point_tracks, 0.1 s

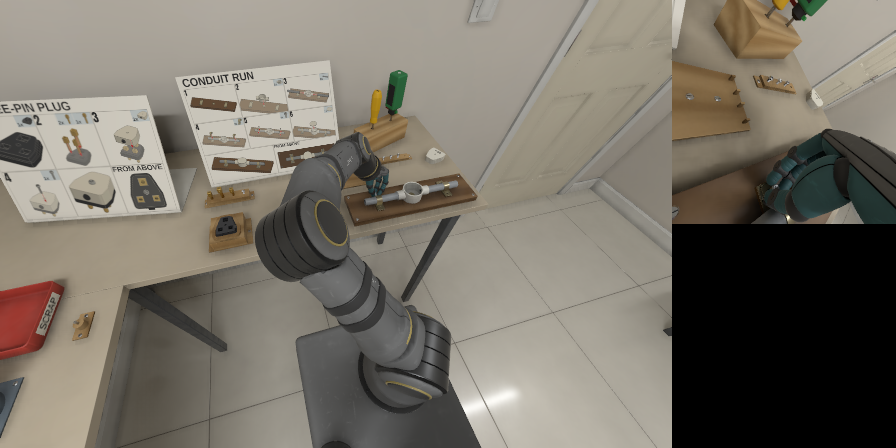R 114 -90 745, 4 68 73, 74 -51 43, 2, tips 13 31 104, 20 46 105, 5 46 105. Base. Head -16 53. Camera 577, 0 -60 -80
0: (377.9, 155.3, 0.656)
1: (372.0, 193.4, 0.740)
2: (377.3, 189.8, 0.749)
3: (0.013, 0.031, 0.104)
4: (0.020, 0.046, 0.105)
5: (0.005, 0.046, 0.105)
base: (0.000, 0.000, 0.000)
head: (-0.272, 0.923)

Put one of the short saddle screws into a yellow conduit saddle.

0: (377.6, 155.7, 0.657)
1: (371.6, 193.8, 0.741)
2: (377.1, 190.1, 0.751)
3: (0.013, 0.030, 0.104)
4: (0.020, 0.047, 0.105)
5: (0.005, 0.047, 0.105)
head: (-0.274, 0.923)
